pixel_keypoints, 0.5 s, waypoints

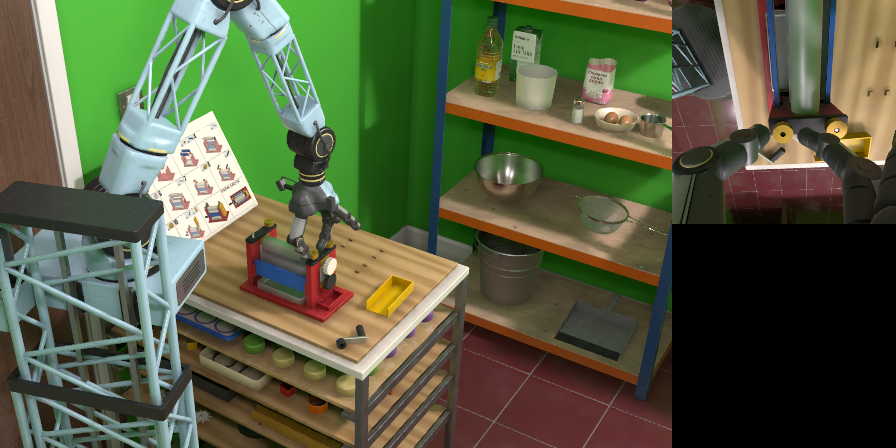R -54 53 2172, 0 86 51, 64 -39 66, 30, tips 0 -28 176, 30 123 159, 0 26 178, -30 125 157. Base. Camera 1347, 0 -86 -51

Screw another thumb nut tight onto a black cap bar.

R475466500481541497471524503t500500500i500502498m500501499r500501499 B500500500
